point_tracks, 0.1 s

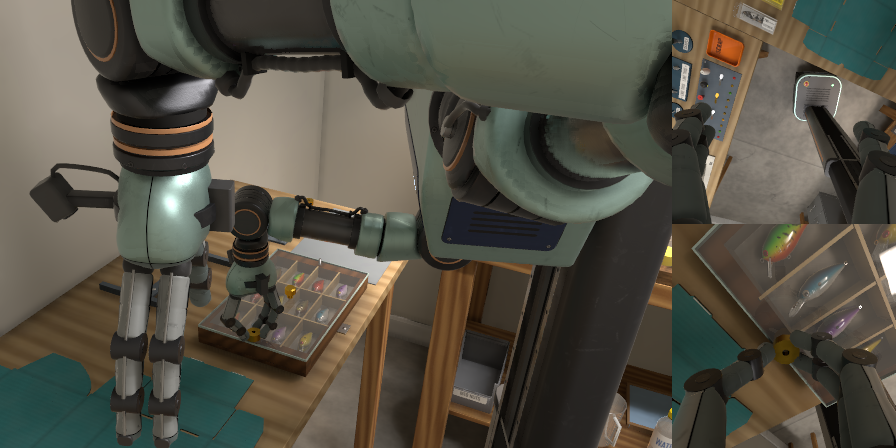R -148 188 1150, -4 88 47, 82 -24 52, 13, tips 0 -16 144, 12 13 146, -12 15 146. L -115 89 468, -6 88 46, 4 -46 89, 126, tips 0 75 145, 12 -74 147, -12 -74 147. Base. Camera 763, 7 -88 -46
0: (250.2, 271.6, 1.094)
1: (243.3, 332.1, 1.141)
2: (259.9, 326.0, 1.159)
3: (0.000, -0.016, 0.144)
4: (0.012, 0.013, 0.146)
5: (-0.012, 0.015, 0.146)
10: (166.5, 196.2, 0.413)
11: (198.6, 290.2, 0.533)
12: (145.6, 420.1, 0.404)
13: (0.000, 0.075, 0.145)
14: (0.012, -0.074, 0.147)
15: (-0.012, -0.074, 0.147)
base: (0.000, 0.000, 0.000)

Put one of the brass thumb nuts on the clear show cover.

0: (250.1, 271.3, 1.096)
1: (245.8, 329.6, 1.149)
2: (257.0, 328.3, 1.154)
3: (0.000, -0.006, 0.141)
4: (0.012, 0.005, 0.143)
5: (-0.012, 0.006, 0.143)
10: (166.7, 196.2, 0.413)
11: (198.7, 290.4, 0.533)
12: (145.7, 420.1, 0.404)
